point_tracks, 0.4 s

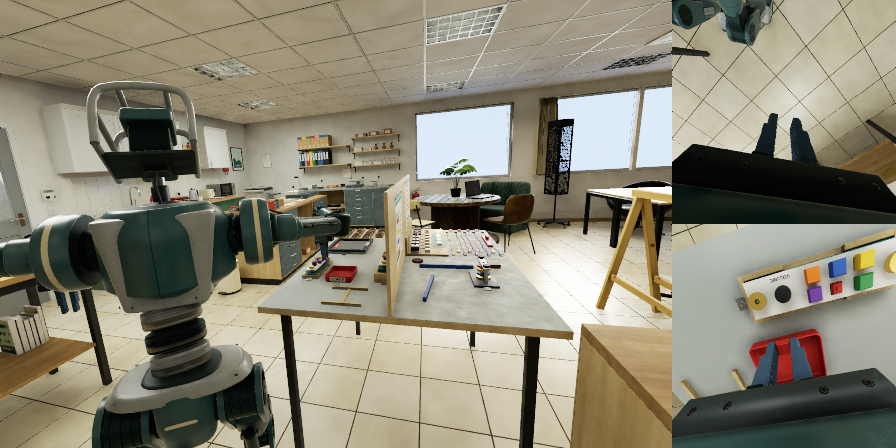R -50 152 1374, 6 98 18, 31 -19 93, 18. L -839 267 940, 6 98 19, -95 12 -28, 19. Base. Camera 492, -7 -98 -19
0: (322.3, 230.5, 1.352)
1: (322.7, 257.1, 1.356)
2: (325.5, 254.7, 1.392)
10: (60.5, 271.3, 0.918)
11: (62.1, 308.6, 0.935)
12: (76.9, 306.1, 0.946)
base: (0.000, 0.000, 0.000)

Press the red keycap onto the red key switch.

0: (322.2, 230.4, 1.351)
1: (323.3, 256.4, 1.364)
2: (324.8, 255.1, 1.382)
10: (60.2, 271.4, 0.917)
11: (61.8, 308.7, 0.934)
12: (76.6, 306.2, 0.945)
base: (0.065, -0.016, 0.030)
